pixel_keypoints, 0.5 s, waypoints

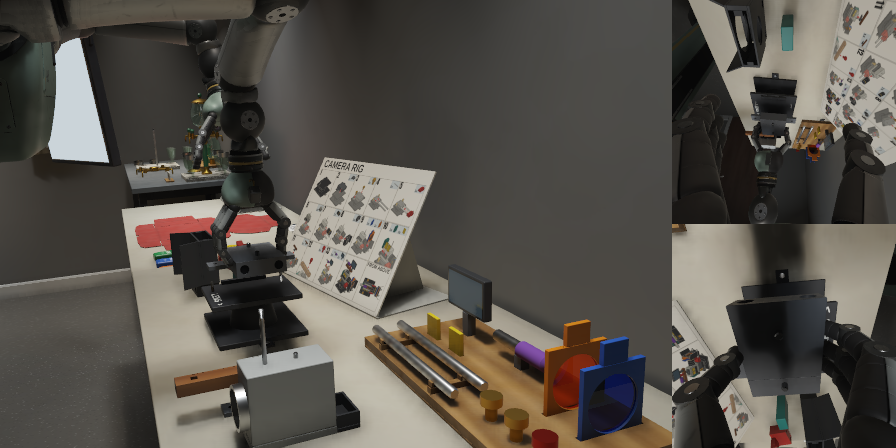R -149 49 1095, 5 98 21, -94 11 -33, 81, tips 0 -52 145, 23 46 146, 0 46 146, -23 46 146. L -231 -150 1346, 20 95 -26, 94 -11 33, 126, tips 0 76 145, 23 -74 147, 0 -74 147, -23 -74 147. Base. Camera 406, -5 -98 -21

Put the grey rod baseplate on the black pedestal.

R406451523434542521389552526t500550487i500470495m500469495r500470495 L387324499427394499362401499 B500500500
